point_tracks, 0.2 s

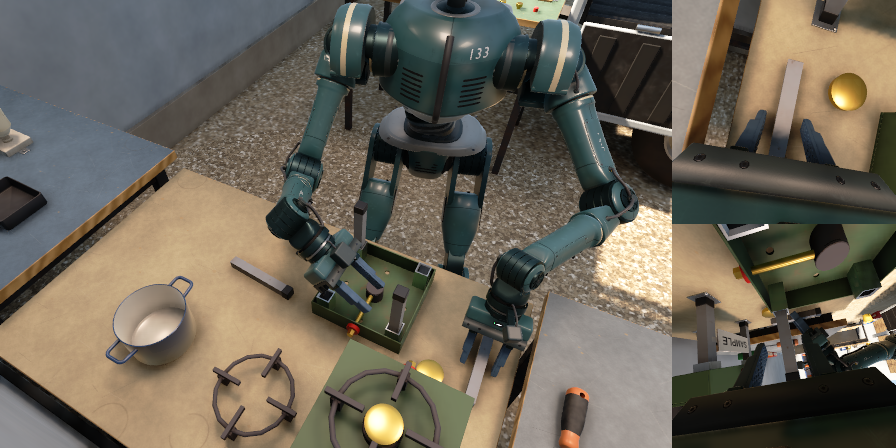R 64 131 787, 72 68 16, 48 -65 59, 48. L 276 265 814, -19 89 41, -89 -33 31, 48. Base. Camera 803, -2 -67 -74
0: (322.6, 250.5, 0.768)
1: (361.3, 307.6, 0.767)
2: (377.3, 280.1, 0.807)
10: (500.9, 310.7, 0.765)
11: (461.4, 353.6, 0.825)
12: (496.9, 369.2, 0.803)
base: (0.000, 0.000, 0.000)

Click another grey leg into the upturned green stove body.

10: (500.9, 310.7, 0.765)
11: (471.6, 358.1, 0.818)
12: (486.3, 364.6, 0.809)
